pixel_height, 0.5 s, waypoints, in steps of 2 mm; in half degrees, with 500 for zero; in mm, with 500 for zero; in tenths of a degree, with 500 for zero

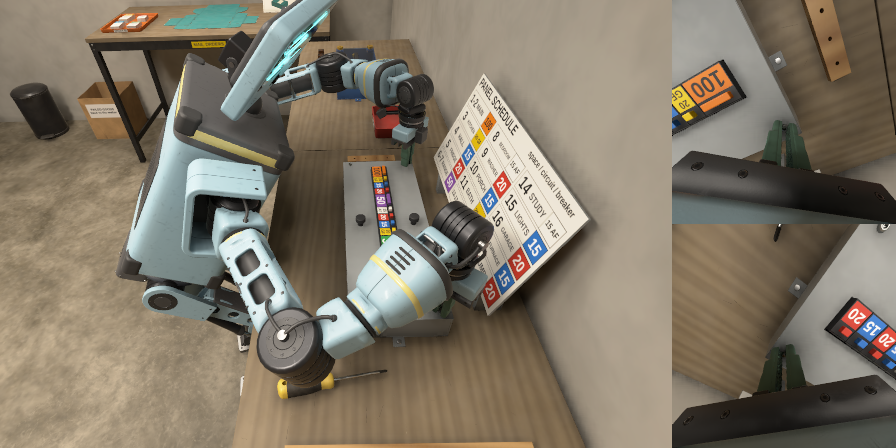R 187 630 437, 1 100 0, -74 1 67, 8. L 187 629 941, 0 100 1, 63 -1 78, 8. Base. Camera 1565, -2 68 73, 100 2 0

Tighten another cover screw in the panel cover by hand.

R441307467501500500515 L406160466500501500515 B500500500
